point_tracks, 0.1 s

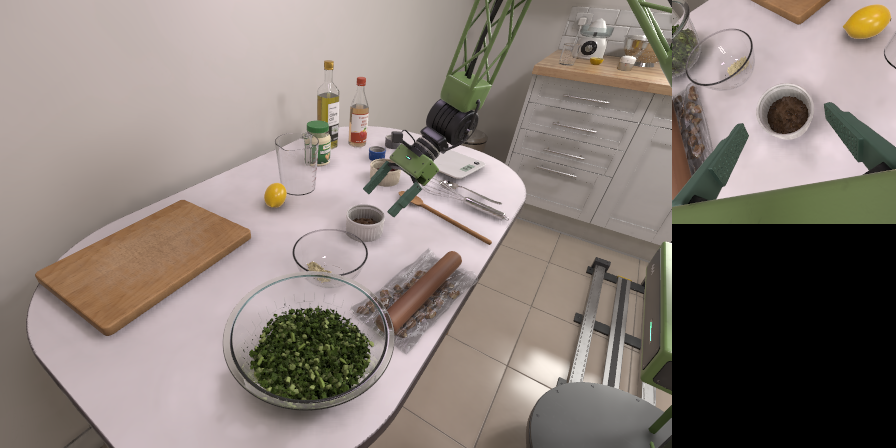R 108 -60 905, -66 74 13, -43 -52 73, 104. Base. Camera 545, 3 -82 -57
0: (414.5, 160.2, 0.890)
1: (394.1, 210.9, 0.860)
2: (367.1, 186.4, 0.951)
base: (0.000, 0.000, 0.000)

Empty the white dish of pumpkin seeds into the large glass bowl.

0: (409.6, 168.0, 0.896)
1: (389.6, 218.7, 0.866)
2: (362.8, 193.7, 0.957)
